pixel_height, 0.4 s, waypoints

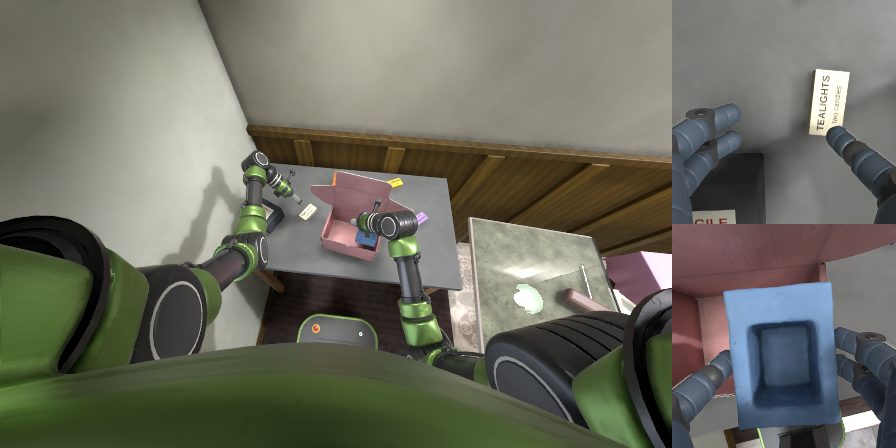R 120 728 366, 11 93 34, 96 -1 -29, 70, tips 0 -44 145, 12 43 147, -12 43 147. L -189 815 553, 16 97 20, 80 -1 -61, 66, tips 0 42 145, 12 -41 147, -12 -41 147. Base. Camera 919, 0 89 46, 100 0 0

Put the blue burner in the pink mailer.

R353223163500500501485t500520497i500483498m500483498 L303208067500500500501t500500500i500499500m500499500 B500500500
